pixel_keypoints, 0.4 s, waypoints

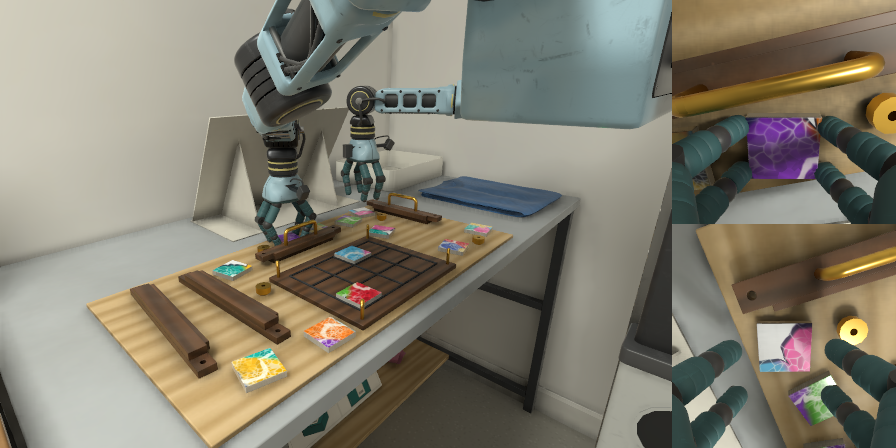R 66 -81 1001, 1 94 34, 50 29 -82, 54, tips 19 -36 131, 19 35 131, -19 35 131, -19 -35 131. L -105 25 848, 1 94 34, -83 20 -52, 45, tips 19 30 131, 19 -31 131, -19 -31 131, -19 30 131. Base. Camera 332, -1 -94 -34

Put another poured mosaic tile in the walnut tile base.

R525380500518447497532456503t500500500i500501500m500501500r500500500 L446397479439485484459479476t500488497i500520495m500520495r500480495 B500500500
